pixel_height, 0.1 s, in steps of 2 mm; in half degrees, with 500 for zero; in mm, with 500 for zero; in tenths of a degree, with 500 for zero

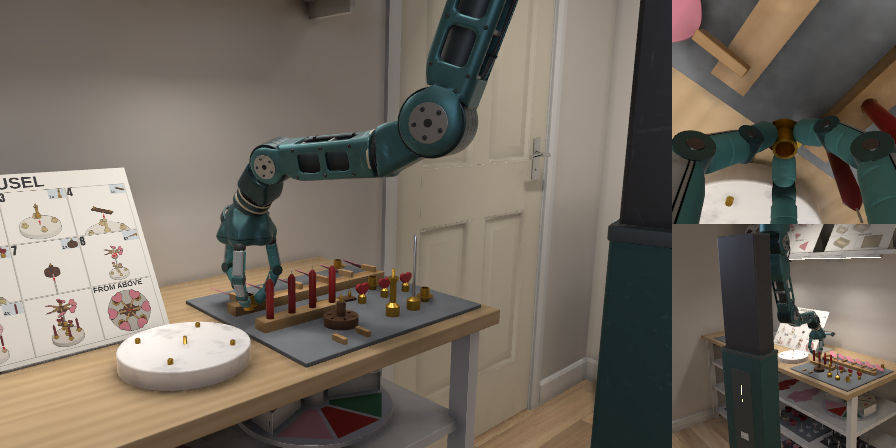R -147 304 960, 0 100 0, 77 0 -64, 16, tips 0 -15 152, 15 9 153, -15 9 153. Base. Camera 1162, 0 18 98, 100 0 0

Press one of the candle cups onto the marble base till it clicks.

R245293430501498500486t500509495i485491491m515491491 B500500500
